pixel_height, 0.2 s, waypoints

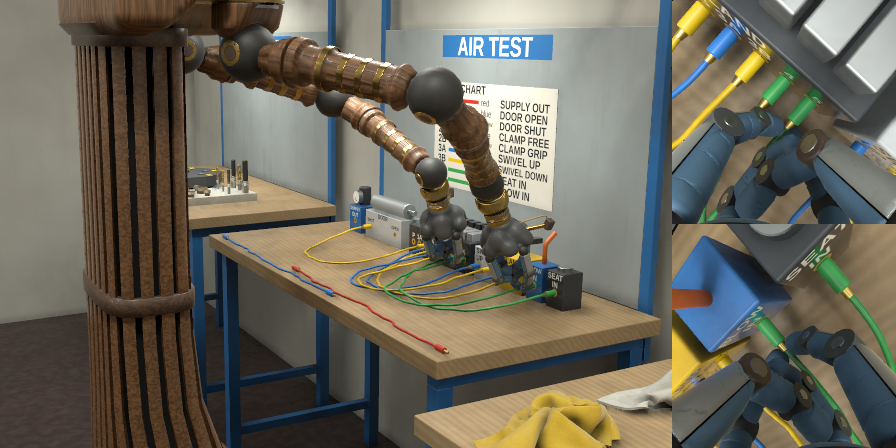R 452 581 2115, 37 91 19, -81 41 -42, 0, tips 0 34 114, 12 3 179, 0 -7 139, -11 4 178. L 315 581 2375, 26 89 39, 86 -39 33, 0, tips 0 -34 114, 8 -6 176, 0 7 139, -15 -4 180. Base. Camera 628, 0 20 98, 100 0 0

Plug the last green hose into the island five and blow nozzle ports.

R520284046500500500500t500500506i493500496m499496494r507500496 L450258047500500500500t500501505i500502498m500505494r502501498 B500500500
